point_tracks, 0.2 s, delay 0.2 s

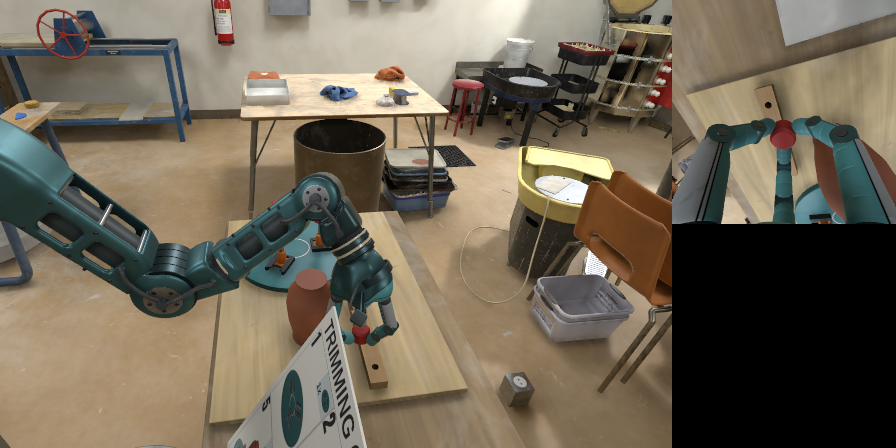R 40 177 661, 2 85 53, -82 -29 50, 24, tips 0 -21 151, 17 10 151, -18 11 151. Base. Camera 608, 3 -83 -56
0: (360.3, 273.6, 0.598)
1: (371.1, 336.9, 0.650)
2: (348.2, 325.5, 0.672)
3: (0.000, -0.021, 0.151)
4: (0.017, 0.010, 0.151)
5: (-0.018, 0.011, 0.151)
base: (0.000, 0.000, 0.000)

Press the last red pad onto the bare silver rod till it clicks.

0: (366.9, 219.1, 0.648)
1: (374.6, 277.8, 0.709)
2: (358.4, 274.2, 0.719)
3: (0.000, -0.015, 0.149)
4: (0.011, 0.006, 0.148)
5: (-0.011, 0.007, 0.148)
